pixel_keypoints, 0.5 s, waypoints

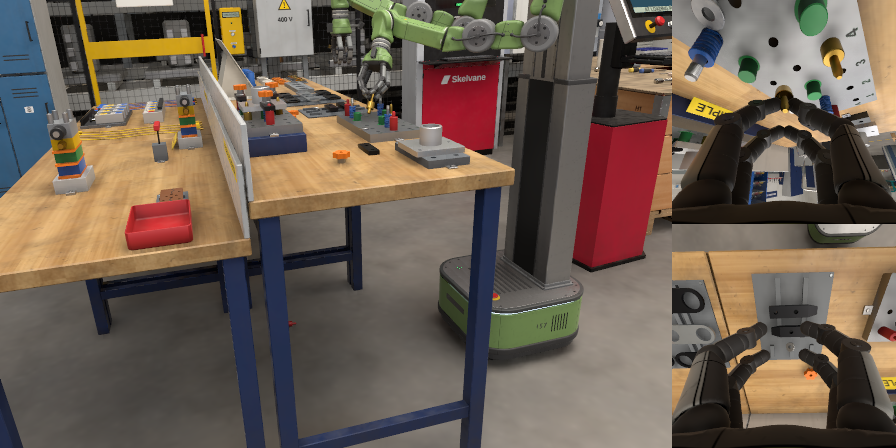R 23 -626 2006, 4 93 37, 28 34 -90, 36, tips 19 -26 146, 18 26 147, -18 26 147, -18 -26 146. L 110 -414 1668, -21 96 -17, 90 12 -42, 5, tips 18 11 147, 18 -10 146, -18 -5 146, -18 6 146. Base. Camera 1225, -4 -93 -37

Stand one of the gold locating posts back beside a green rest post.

R504205499503254497506256502t500500500i500500499m500500500r500500500 L526254418529315457525315455t500486494i500519491m500518491r500482491 B500500500
